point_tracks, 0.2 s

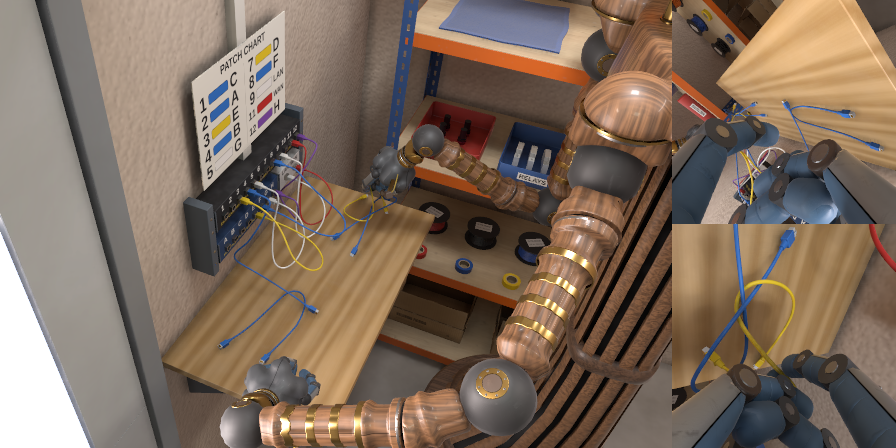R 101 -106 1805, -48 38 79, -38 -90 21, 0, tips 0 20 148, 9 1 179, 0 -24 105, -11 1 179. L -89 313 1298, 22 -8 97, -22 97 13, 0, tips 0 -21 145, 20 0 179, 0 25 104, -20 -1 179. Base. Camera 1254, 5 -75 -66
0: (392.3, 168.1, 1.711)
1: (370.9, 189.7, 1.803)
2: (368.3, 183.6, 1.807)
3: (0.000, 0.020, 0.148)
4: (0.009, 0.001, 0.179)
5: (0.000, -0.024, 0.105)
6: (-0.011, 0.001, 0.179)
10: (274.7, 391.2, 1.181)
11: (291.7, 376.0, 1.299)
12: (293.7, 367.1, 1.297)
13: (0.000, -0.021, 0.145)
14: (0.020, 0.000, 0.179)
15: (0.000, 0.025, 0.104)
16: (-0.020, -0.001, 0.179)
base: (0.000, 0.000, 0.000)

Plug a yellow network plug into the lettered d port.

0: (392.3, 168.2, 1.711)
1: (370.9, 189.7, 1.803)
2: (368.3, 183.6, 1.807)
3: (0.000, 0.026, 0.139)
4: (0.006, 0.000, 0.177)
5: (0.000, -0.026, 0.111)
6: (-0.010, 0.002, 0.179)
10: (274.8, 391.2, 1.181)
11: (291.7, 376.0, 1.299)
12: (293.8, 367.1, 1.296)
13: (0.000, -0.026, 0.140)
15: (0.000, 0.025, 0.111)
16: (-0.020, 0.000, 0.179)
